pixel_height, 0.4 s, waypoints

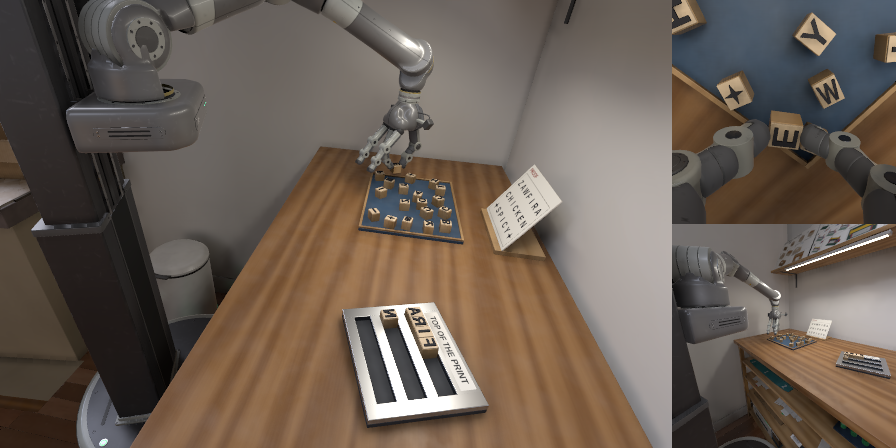R 202 411 1028, -5 100 -2, -88 -5 -47, 22, tips 0 -23 176, 30 112 166, 0 23 178, -30 113 166. Base. Camera 484, 3 53 85, 100 -5 0

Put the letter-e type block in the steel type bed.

R397161094499469501485t500504498i500498501m500495498r500497502 B500500500
